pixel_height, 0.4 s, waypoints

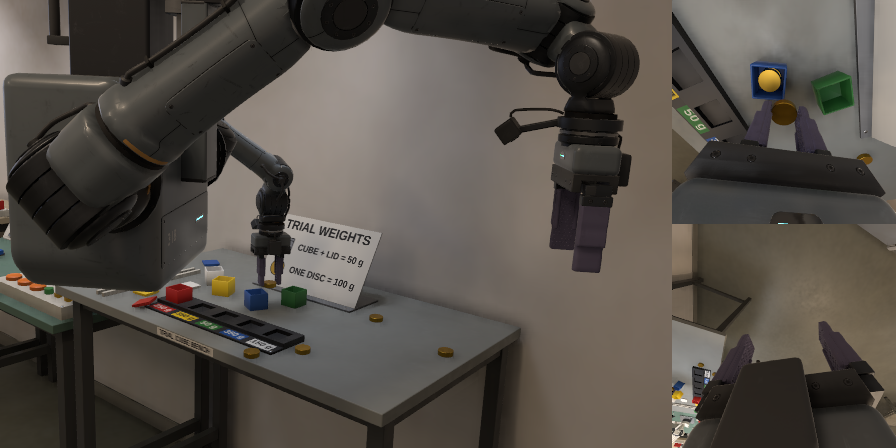R 285 176 762, 0 100 0, -7 0 -100, 94. L -149 512 1703, 0 100 0, 93 0 36, 35. Base. Camera 595, 1 20 98, 100 -5 0

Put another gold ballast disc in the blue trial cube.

R573248419 L256279076500489500466 B500500500
